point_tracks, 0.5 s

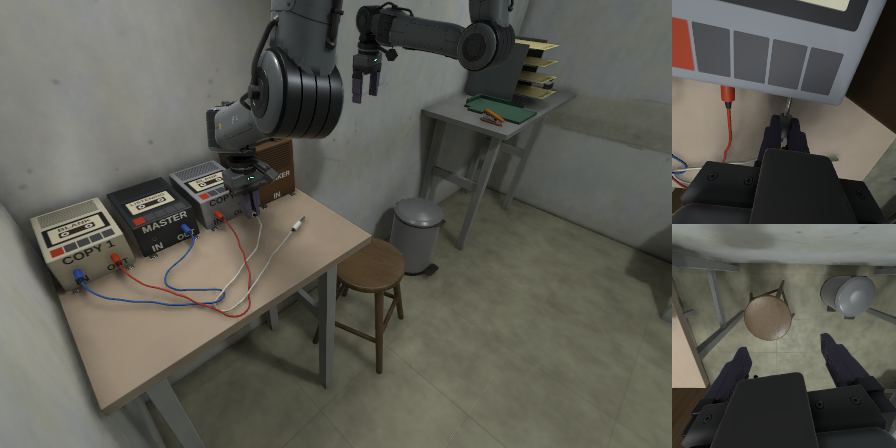R 95 -419 1066, -3 79 61, 57 -49 66, 94. L -216 -33 837, -2 79 61, 72 -41 56, 12. Base. Camera 533, 3 -79 -61
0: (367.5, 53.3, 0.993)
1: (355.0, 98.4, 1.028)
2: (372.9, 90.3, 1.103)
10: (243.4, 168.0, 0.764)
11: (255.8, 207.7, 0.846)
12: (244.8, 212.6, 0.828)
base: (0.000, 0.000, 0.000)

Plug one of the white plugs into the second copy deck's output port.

10: (240.9, 165.7, 0.771)
11: (251.4, 206.1, 0.849)
12: (244.5, 209.1, 0.838)
